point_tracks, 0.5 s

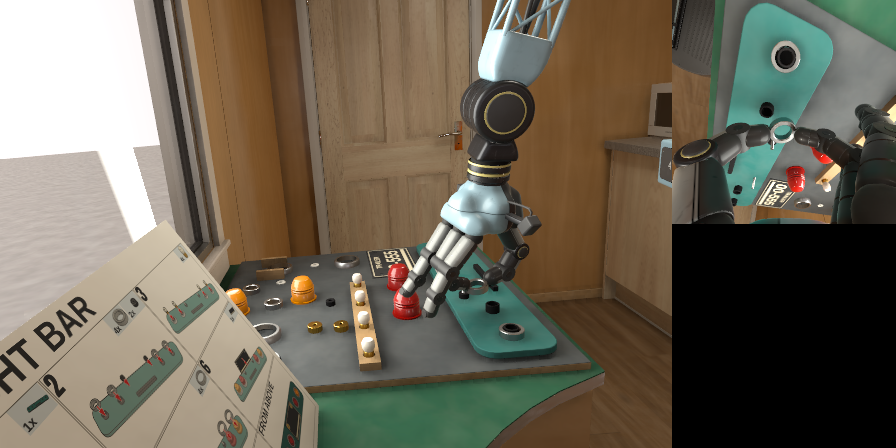R 223 98 747, 1 93 37, -94 14 -31, 28, tips 0 -29 158, 30 100 173, 0 23 159, -30 106 171. Base. Camera 381, -9 -96 -26
0: (482.6, 214.3, 0.702)
1: (487.5, 281.8, 0.754)
2: (461.8, 287.3, 0.739)
3: (0.000, -0.029, 0.158)
4: (0.030, 0.100, 0.173)
5: (0.000, 0.023, 0.159)
6: (-0.030, 0.106, 0.171)
base: (0.000, 0.000, 0.000)

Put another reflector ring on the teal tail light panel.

0: (499.2, 223.4, 0.705)
1: (500.3, 290.5, 0.756)
2: (482.2, 294.2, 0.747)
3: (0.000, -0.027, 0.158)
4: (0.030, 0.105, 0.171)
5: (0.000, 0.020, 0.158)
6: (-0.030, 0.114, 0.166)
